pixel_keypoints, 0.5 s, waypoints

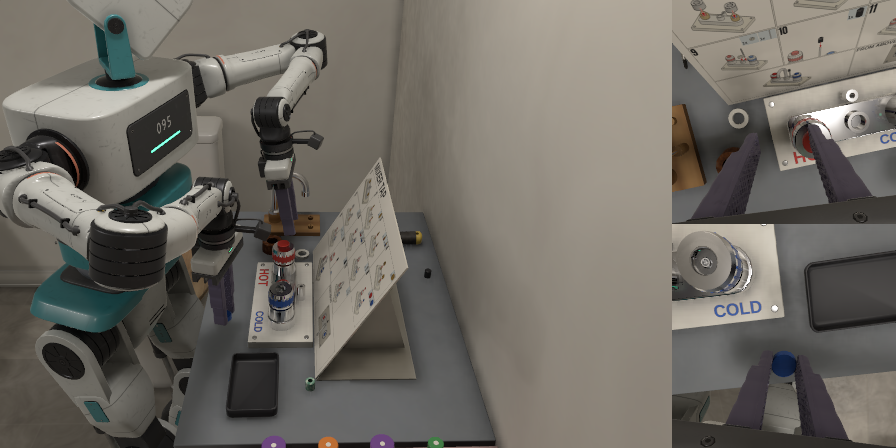R -215 170 1125, -3 85 53, -22 52 -83, 25. L -101 -4 1300, 11 85 52, -4 53 -85, 53. Base. Camera 840, 3 -85 -53

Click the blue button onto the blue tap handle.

R433498512437571502434579521 L466445580461523579470499575 B500500500
